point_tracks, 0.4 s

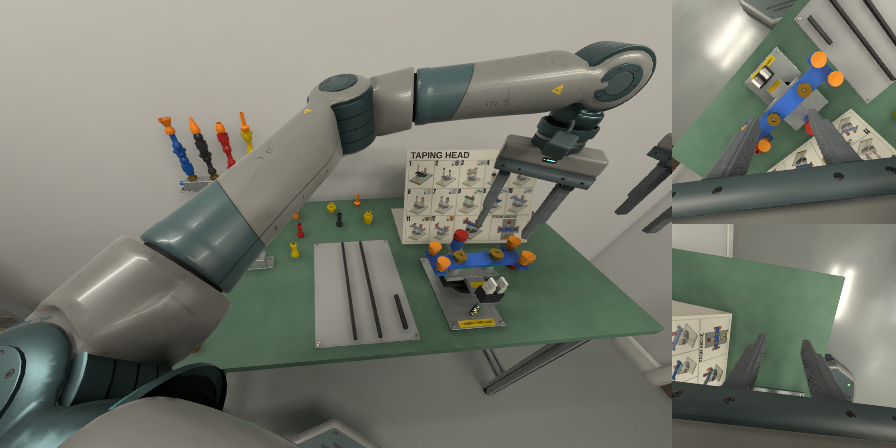R 668 -13 512, 0 74 67, 8 67 -74, 50. L 344 0 475, 1 74 67, -84 -36 40, 70. Base. Head 26 42. Camera 578, 0 -74 -67
0: (693.7, 168.3, 0.432)
1: (621.5, 207.2, 0.538)
2: (654.9, 228.1, 0.486)
10: (536.7, 170.9, 0.395)
11: (478.9, 215.6, 0.493)
12: (528.9, 231.3, 0.457)
base: (0.000, 0.000, 0.000)
head: (0.453, 0.733)

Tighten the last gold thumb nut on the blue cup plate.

0: (693.2, 168.1, 0.432)
1: (621.2, 207.1, 0.538)
2: (654.6, 227.9, 0.486)
10: (509.0, 164.6, 0.364)
11: (453.0, 213.8, 0.462)
12: (504.4, 230.5, 0.426)
